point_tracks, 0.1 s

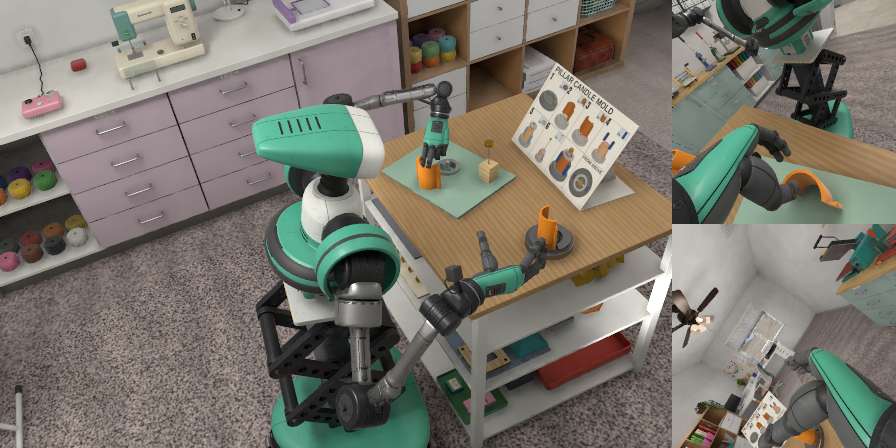R 350 33 1255, 29 -73 61, 95 14 -28, 96, tips 15 -12 123, 21 106 124, 4 106 125, -13 107 122, -28 104 102. L 291 -207 2000, -3 71 71, 21 -69 69, 35, tips 15 -22 124, 24 -72 125, 6 -72 125, -10 -40 66, -21 -39 60. Base. Camera 1369, -14 -73 -67
0: (502.2, 287.1, 1.181)
1: (480.4, 235.0, 1.271)
2: (540.0, 243.6, 1.239)
3: (0.015, -0.012, 0.123)
4: (0.021, 0.106, 0.124)
5: (0.004, 0.106, 0.125)
6: (-0.013, 0.107, 0.122)
7: (-0.028, 0.104, 0.102)
10: (431.5, 127.6, 1.915)
11: (427.2, 152.9, 2.019)
12: (425.3, 163.6, 1.981)
13: (0.015, -0.022, 0.124)
14: (0.024, -0.072, 0.125)
15: (0.006, -0.072, 0.125)
16: (-0.010, -0.040, 0.066)
17: (-0.021, -0.039, 0.060)
base: (0.000, 0.000, 0.000)

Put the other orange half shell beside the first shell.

0: (502.2, 287.2, 1.181)
1: (480.5, 235.1, 1.271)
2: (540.1, 243.7, 1.239)
10: (431.5, 130.1, 1.922)
11: (427.1, 155.8, 2.025)
12: (425.4, 165.6, 1.989)
13: (0.015, -0.025, 0.124)
14: (0.024, -0.069, 0.125)
15: (0.006, -0.068, 0.125)
